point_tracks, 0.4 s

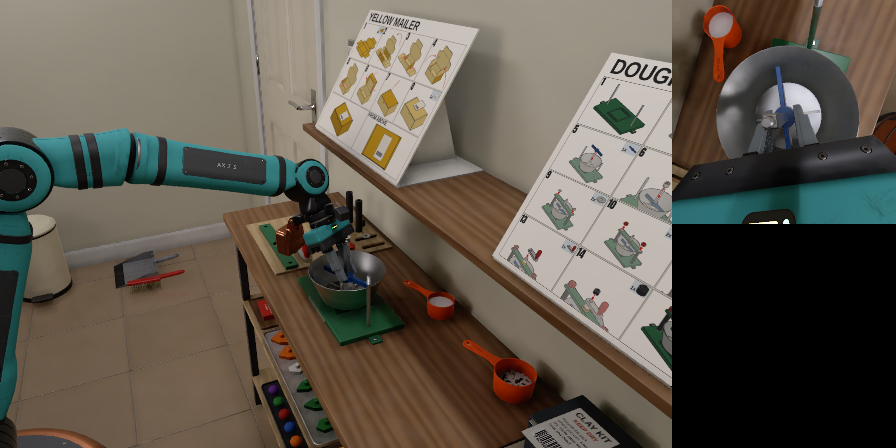R 23 108 1203, 41 91 12, -61 37 -70, 27. Base. Camera 722, -2 -89 -45
0: (323.4, 222.8, 1.189)
1: (351.5, 267.0, 1.220)
2: (339.1, 276.0, 1.187)
base: (0.000, 0.000, 0.000)

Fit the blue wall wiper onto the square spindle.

0: (323.6, 223.1, 1.189)
1: (353.9, 265.7, 1.226)
2: (337.0, 278.0, 1.181)
